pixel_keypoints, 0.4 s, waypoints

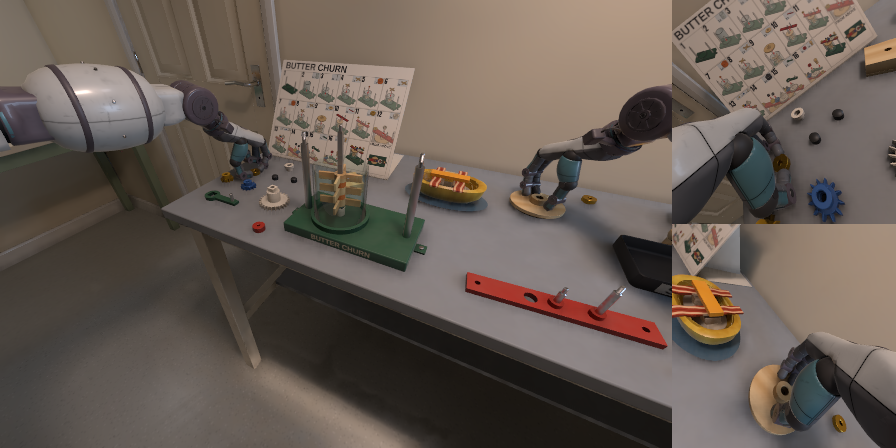R 489 -68 646, 1 80 61, -6 -60 79, 42, tips 22 27 153, 34 90 155, 9 89 154. L -242 -148 811, 0 79 61, -53 52 -68, 11, tips 24 -35 133, 26 -78 135, 9 -56 78. Base. Camera 374, 0 -79 -61

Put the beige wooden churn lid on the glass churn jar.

R727385502708466511695449493t500505500i500490500m500492500 L411366501416427506421423496t500494498i501506498m500501501 B500500500
